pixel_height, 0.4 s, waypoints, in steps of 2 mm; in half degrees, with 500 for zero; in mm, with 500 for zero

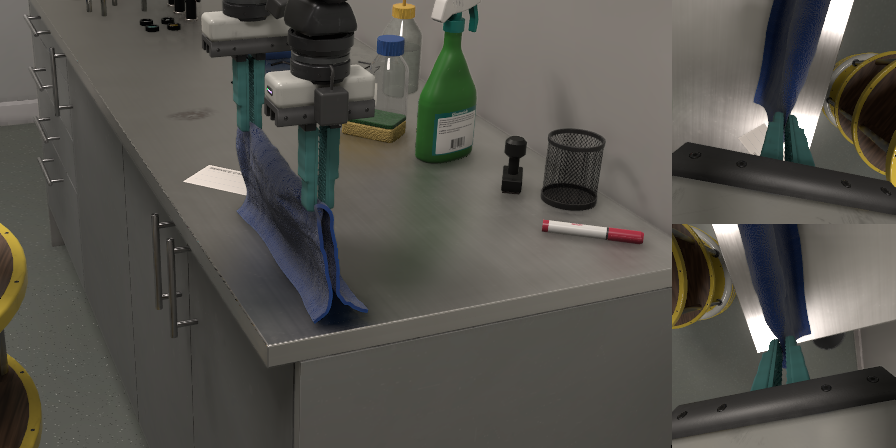R -6 471 1072, 0 100 0, 93 0 36, 8. L -101 469 1317, 1 100 0, -93 1 -36, 5. Camera 1526, 1 43 91, 100 -3 0

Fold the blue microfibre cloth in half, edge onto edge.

R264177543500500501498 L204101543500500501499
